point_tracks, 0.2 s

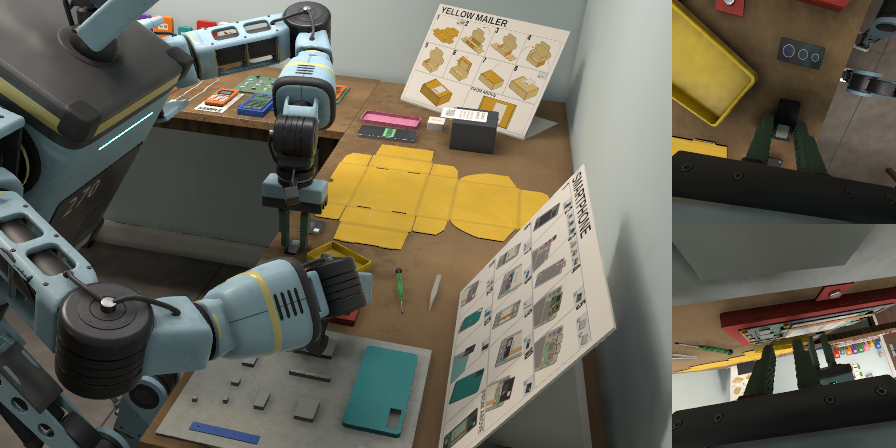R -8 102 1144, -4 9 100, -100 -6 -3, 22. L -78 30 1326, -4 88 47, -97 -15 20, 25. Base. Camera 676, 4 -88 -48
0: (332.6, 286.3, 1.024)
1: (343.0, 286.7, 1.145)
2: (317.1, 285.3, 1.143)
10: (294.4, 180.8, 1.270)
11: (282.1, 237.2, 1.331)
12: (305.2, 240.9, 1.322)
base: (0.000, 0.000, 0.000)

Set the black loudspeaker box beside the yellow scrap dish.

0: (332.8, 286.4, 1.025)
1: (343.1, 286.8, 1.145)
2: (317.2, 285.4, 1.143)
10: (294.4, 178.4, 1.268)
11: (278.9, 234.6, 1.330)
12: (308.5, 239.3, 1.318)
